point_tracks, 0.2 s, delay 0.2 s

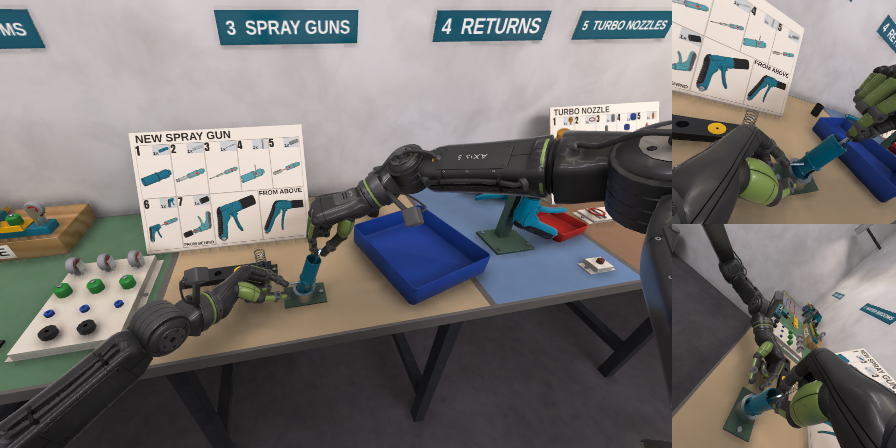R -32 50 565, -30 75 59, -94 -14 -30, 0, tips 16 37 124, 17 54 125, 7 45 63, -10 43 56, -22 41 51. L -109 134 601, 87 26 41, 20 58 -79, 5, tips 15 -33 125, 16 -62 126, 6 -44 74, -10 -40 66, -22 -39 60. Base. Head -11 35. Camera 1283, 0 -81 -58
0: (337.8, 198.9, 0.494)
1: (323.5, 249.5, 0.568)
2: (313.5, 248.3, 0.562)
3: (0.016, 0.037, 0.124)
4: (0.017, 0.054, 0.125)
5: (0.007, 0.045, 0.063)
6: (-0.010, 0.043, 0.056)
7: (-0.022, 0.041, 0.051)
10: (220.8, 277.9, 0.551)
11: (281.9, 293.0, 0.591)
12: (281.2, 283.9, 0.610)
13: (0.015, -0.033, 0.125)
14: (0.016, -0.062, 0.126)
15: (0.006, -0.044, 0.074)
16: (-0.010, -0.040, 0.066)
17: (-0.022, -0.039, 0.060)
base: (0.000, 0.000, 0.000)
head: (-0.199, 0.620)

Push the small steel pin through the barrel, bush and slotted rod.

0: (337.9, 198.8, 0.494)
1: (323.7, 249.4, 0.567)
2: (313.6, 248.2, 0.561)
3: (0.018, 0.045, 0.121)
4: (0.018, 0.046, 0.122)
6: (-0.010, 0.043, 0.055)
7: (-0.021, 0.041, 0.051)
10: (222.2, 277.5, 0.550)
11: (283.3, 292.6, 0.590)
12: (282.6, 283.5, 0.609)
14: (0.016, -0.063, 0.125)
17: (-0.021, -0.039, 0.060)
